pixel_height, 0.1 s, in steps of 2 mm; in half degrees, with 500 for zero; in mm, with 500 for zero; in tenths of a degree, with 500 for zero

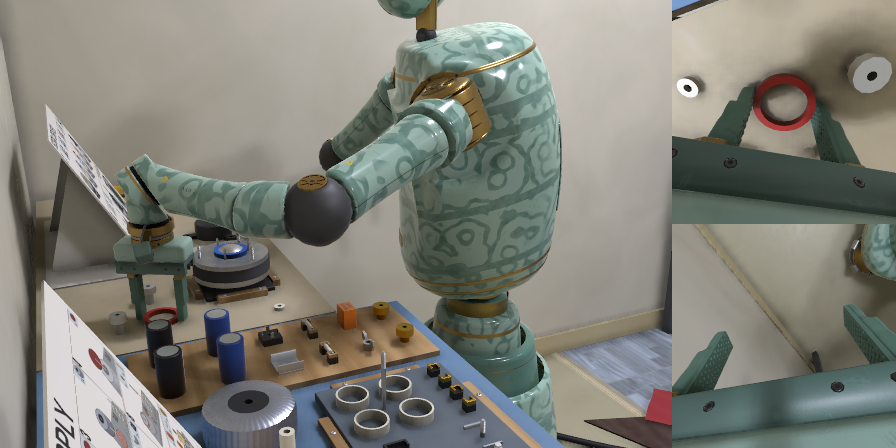R 241 576 1898, 2 100 1, 0 1 -100, 110. L -292 494 1044, 0 100 0, -99 0 14, 57. Base. Camera 1328, -1 32 95, 100 3 0

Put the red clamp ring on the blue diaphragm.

R430195376 L161307420500500500497 B500500500
